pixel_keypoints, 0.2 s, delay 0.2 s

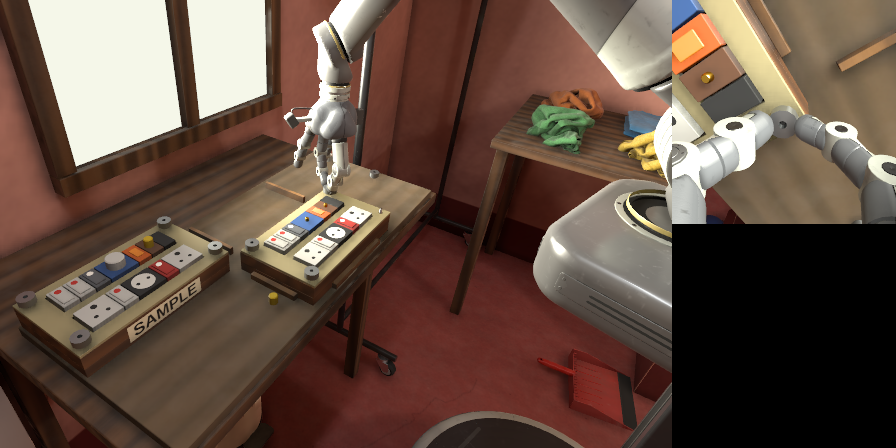R -15 -94 970, -7 88 48, -41 -46 79, 15, tips 0 -20 175, 30 110 168, 0 18 177, -30 110 168. Camera 566, 7 -82 -57

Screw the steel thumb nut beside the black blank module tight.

R496354501490437507495433495t500503499i500500500m500494498r500500500
